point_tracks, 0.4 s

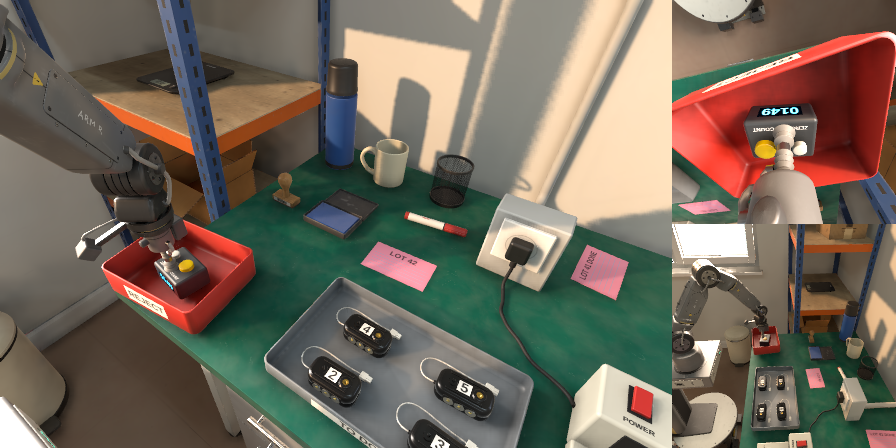R -282 74 634, 1 75 66, -84 -36 42, 0. Base. Camera 514, 3 -77 -64
0: (147.4, 212.5, 0.555)
1: (175.0, 268.5, 0.630)
2: (167.5, 263.8, 0.638)
base: (0.000, 0.000, 0.000)

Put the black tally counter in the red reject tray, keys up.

0: (147.9, 213.9, 0.557)
1: (183.2, 274.4, 0.624)
2: (160.6, 260.2, 0.649)
